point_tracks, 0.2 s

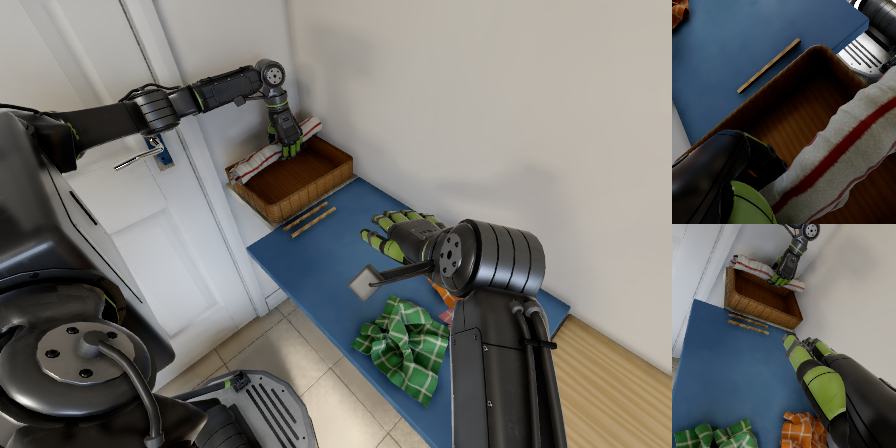R 97 78 493, 2 63 78, -21 -76 62, 29, tips 56 104 74, 27 143 96, 4 153 102, -18 145 97, -40 122 85. L -171 -221 995, -28 37 89, -60 -78 14, 36, tips 18 -16 125, 21 -68 125, 4 -66 126, -13 -65 122, -28 -62 109. Base. Camera 669, -4 -69 -72
0: (412.5, 225.5, 0.400)
1: (405.5, 290.1, 0.478)
2: (394.5, 261.7, 0.509)
3: (0.056, 0.104, 0.074)
4: (0.027, 0.143, 0.096)
5: (0.004, 0.153, 0.102)
6: (-0.018, 0.145, 0.097)
7: (-0.040, 0.122, 0.085)
10: (283.6, 124.1, 0.889)
11: (272.6, 142.5, 0.999)
12: (283.5, 156.6, 0.991)
13: (0.018, -0.016, 0.125)
14: (0.021, -0.068, 0.125)
15: (0.004, -0.066, 0.126)
16: (-0.013, -0.065, 0.122)
17: (-0.028, -0.062, 0.109)
base: (0.000, 0.000, 0.000)

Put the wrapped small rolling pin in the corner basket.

0: (412.8, 225.7, 0.400)
1: (405.6, 290.1, 0.478)
2: (394.7, 262.0, 0.508)
4: (0.027, 0.144, 0.096)
5: (0.004, 0.153, 0.101)
7: (-0.040, 0.123, 0.085)
10: (280.9, 122.4, 0.897)
11: (271.5, 142.1, 1.007)
12: (279.4, 152.5, 1.001)
13: (0.017, -0.046, 0.118)
14: (0.021, -0.052, 0.121)
15: (0.004, -0.056, 0.122)
16: (-0.012, -0.062, 0.121)
17: (-0.027, -0.061, 0.109)
